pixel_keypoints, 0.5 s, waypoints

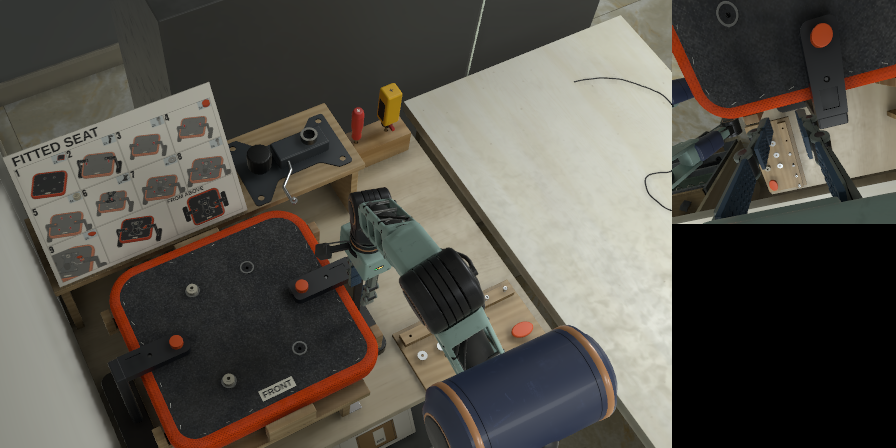R 49 124 1790, -4 53 84, -47 -75 46, 36. Base. Camera 1865, 3 -54 -84

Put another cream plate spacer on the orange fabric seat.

R618588539617647537602614536 B500500500
